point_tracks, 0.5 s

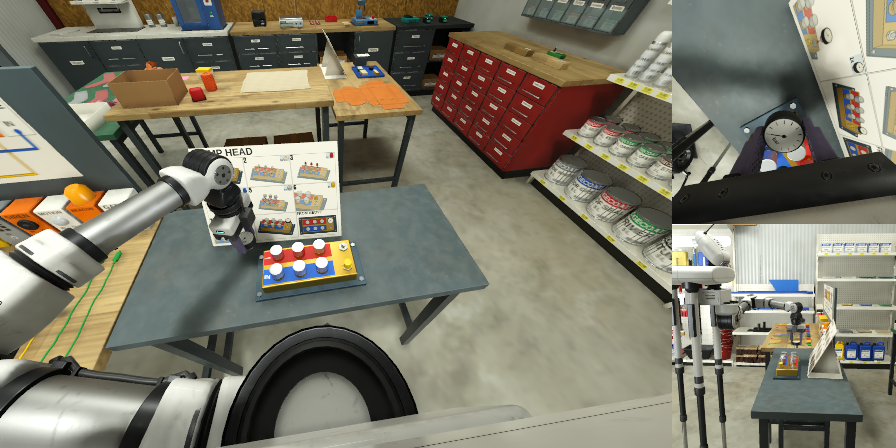R -238 42 589, -1 64 77, 12 -76 63, 48. Base. Head -7 50. Camera 607, 0 -65 -76
0: (228.2, 207.4, 0.497)
1: (239.6, 249.8, 0.568)
2: (249.3, 228.8, 0.611)
base: (0.000, 0.000, 0.000)
head: (-0.123, 0.866)

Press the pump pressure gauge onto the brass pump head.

0: (286.5, 199.0, 0.499)
1: (290.9, 240.8, 0.573)
2: (297.0, 223.5, 0.610)
